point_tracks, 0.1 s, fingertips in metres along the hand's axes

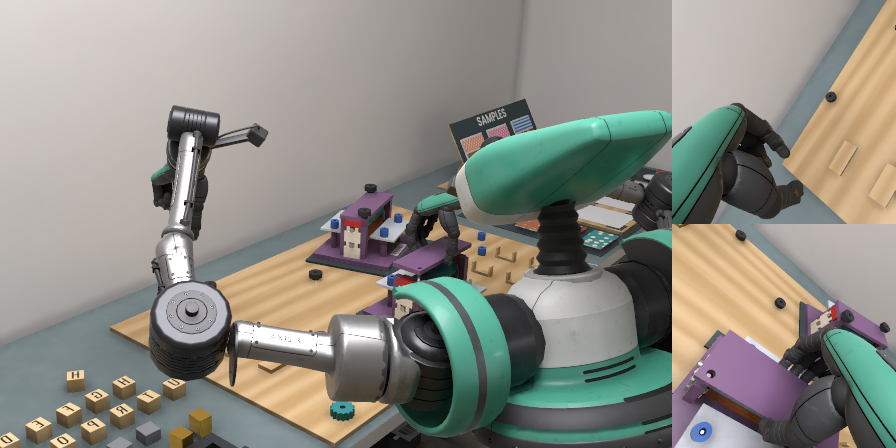R 175 52 1555, -3 93 36, -78 -25 57, 53, tips 16 12 124, 21 80 125, 4 80 126, -12 80 121, -28 90 109. L -234 4 1378, -3 93 37, 39 35 -85, 15, tips 15 -26 124, 15 -68 126, 7 -44 74, -10 -40 66, -22 -39 60. Base. Camera 1566, 2 -93 -37
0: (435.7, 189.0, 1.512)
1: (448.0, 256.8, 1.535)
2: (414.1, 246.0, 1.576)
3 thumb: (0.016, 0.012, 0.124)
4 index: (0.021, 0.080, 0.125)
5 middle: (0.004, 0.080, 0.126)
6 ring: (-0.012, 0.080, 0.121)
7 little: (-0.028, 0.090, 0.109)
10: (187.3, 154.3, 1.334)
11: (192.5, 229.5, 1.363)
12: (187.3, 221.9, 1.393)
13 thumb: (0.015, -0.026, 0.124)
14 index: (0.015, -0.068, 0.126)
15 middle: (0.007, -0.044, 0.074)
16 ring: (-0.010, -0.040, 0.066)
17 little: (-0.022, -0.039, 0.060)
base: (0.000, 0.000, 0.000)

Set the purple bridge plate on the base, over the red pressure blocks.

0: (435.3, 192.0, 1.513)
1: (444.1, 258.6, 1.540)
2: (417.1, 250.0, 1.573)
3 thumb: (0.016, 0.030, 0.122)
4 index: (0.021, 0.072, 0.125)
5 middle: (0.004, 0.074, 0.124)
6 ring: (-0.013, 0.078, 0.122)
10: (187.1, 154.3, 1.334)
11: (192.4, 229.6, 1.363)
12: (187.1, 221.9, 1.393)
14 index: (0.015, -0.068, 0.125)
15 middle: (0.007, -0.044, 0.073)
17 little: (-0.021, -0.039, 0.059)
